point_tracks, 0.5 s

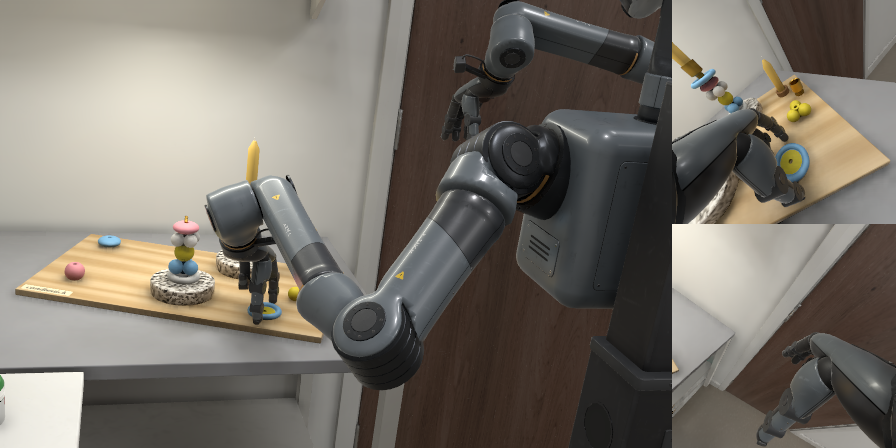R 239 -158 1507, -11 94 31, -22 -33 92, 96, tips 17 -13 122, 29 106 123, 6 107 125, -18 107 121. L -124 135 1337, 1 96 29, -11 29 -95, 44, tips 17 -4 124, 27 -87 125, 6 -43 75, -13 -40 67. Base. Camera 1382, 11 -94 -31
0: (471.5, 76.2, 1.470)
1: (473.0, 146.9, 1.454)
2: (450.3, 132.8, 1.560)
3: (0.017, -0.013, 0.122)
4: (0.029, 0.106, 0.123)
5: (0.006, 0.107, 0.125)
6: (-0.018, 0.107, 0.121)
10: (258.5, 235.5, 1.302)
11: (257.5, 311.0, 1.306)
12: (265.0, 296.4, 1.367)
13: (0.017, -0.004, 0.124)
14: (0.027, -0.087, 0.125)
15: (0.006, -0.043, 0.075)
16: (-0.013, -0.040, 0.067)
base: (0.000, 0.000, 0.000)

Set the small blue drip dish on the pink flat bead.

0: (471.2, 76.3, 1.470)
1: (472.7, 147.0, 1.454)
2: (450.0, 132.9, 1.561)
10: (258.2, 236.0, 1.303)
11: (257.9, 310.4, 1.311)
12: (264.3, 298.0, 1.363)
13: (0.017, -0.011, 0.124)
14: (0.027, -0.080, 0.125)
15: (0.006, -0.043, 0.074)
